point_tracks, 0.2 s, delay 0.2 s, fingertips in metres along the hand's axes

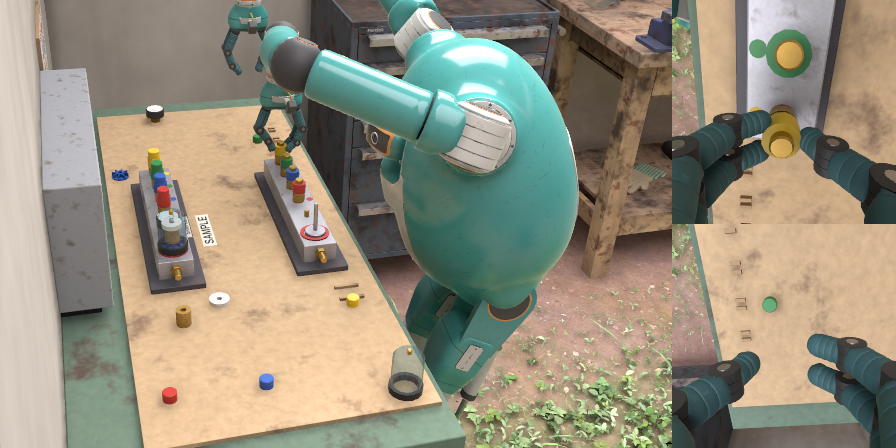R -201 -361 2065, -5 85 52, -96 10 -25, 32, tips 0 -25 145, 12 24 146, -12 24 147. L -121 -172 1943, -5 86 51, -95 12 -28, 18, tips 0 18 146, 12 -17 146, -12 -17 146. Base. Camera 973, 5 -85 -52
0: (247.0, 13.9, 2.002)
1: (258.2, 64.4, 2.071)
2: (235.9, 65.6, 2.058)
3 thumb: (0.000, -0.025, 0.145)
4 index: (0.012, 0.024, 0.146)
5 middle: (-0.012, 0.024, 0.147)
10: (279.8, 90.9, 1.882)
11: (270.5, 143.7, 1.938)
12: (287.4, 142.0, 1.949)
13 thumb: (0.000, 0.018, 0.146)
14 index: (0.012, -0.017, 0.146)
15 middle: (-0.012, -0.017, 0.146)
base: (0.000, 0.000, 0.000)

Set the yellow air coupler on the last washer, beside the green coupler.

0: (247.2, 13.7, 2.002)
1: (258.4, 64.2, 2.071)
2: (236.0, 65.4, 2.058)
3 thumb: (0.000, -0.026, 0.145)
10: (280.3, 90.7, 1.883)
11: (275.4, 141.0, 1.950)
12: (283.4, 144.2, 1.939)
13 thumb: (0.000, 0.002, 0.139)
14 index: (0.012, -0.006, 0.143)
15 middle: (-0.012, -0.006, 0.143)
